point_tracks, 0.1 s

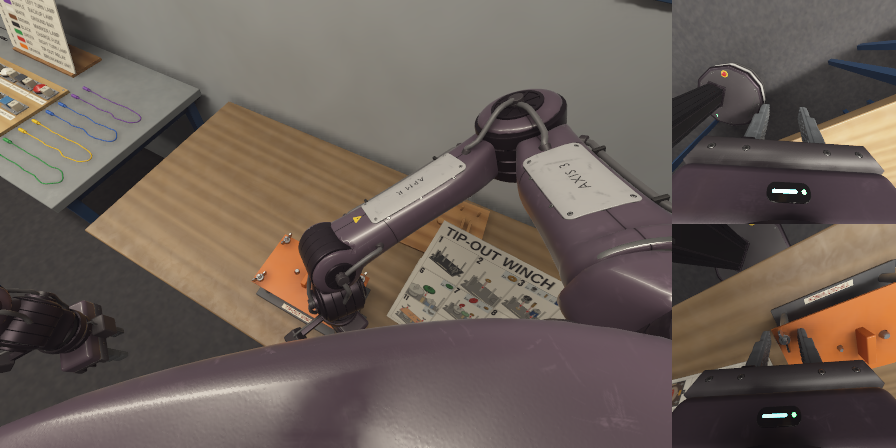R 2 206 619, 0 50 87, -69 -63 36, 38. L -451 247 612, 0 50 87, -48 -76 44, 41. Base. Head -10 60. Camera 1615, 0 -50 -87
0: (336.7, 307.2, 0.515)
1: (345.9, 332.3, 0.609)
2: (326.7, 311.5, 0.630)
10: (71.7, 332.6, 0.508)
11: (114.4, 329.1, 0.625)
12: (119.0, 357.0, 0.598)
base: (0.000, 0.000, 0.000)
head: (-0.174, 1.047)

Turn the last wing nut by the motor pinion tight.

0: (331.5, 308.7, 0.514)
1: (341.8, 333.3, 0.608)
2: (322.2, 313.1, 0.628)
10: (71.9, 332.5, 0.508)
11: (114.5, 329.0, 0.625)
12: (119.1, 356.9, 0.598)
